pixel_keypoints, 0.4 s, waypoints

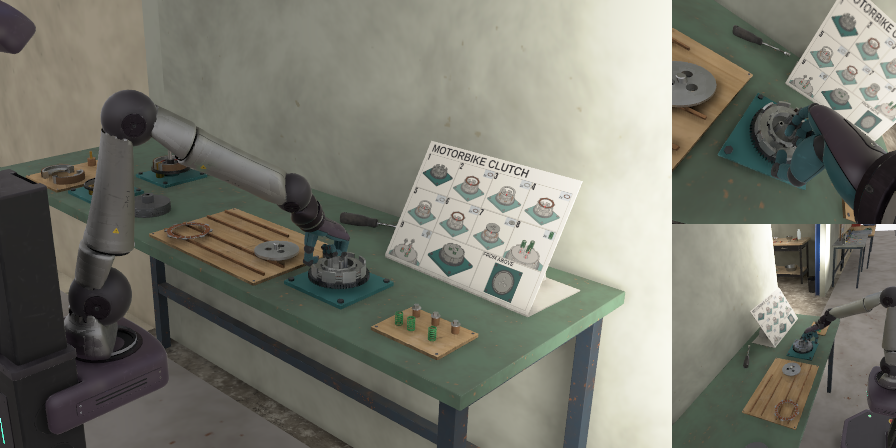R -31 84 1813, -9 88 47, 74 -26 62, 13, tips 17 27 106, 17 67 107, 7 43 74, -10 40 66, -21 39 59. Base. Camera 787, 0 -93 -36

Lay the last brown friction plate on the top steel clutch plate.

R457464538448541531457531537t500500500i500500500m500500499r500500500l501500500 B500500500
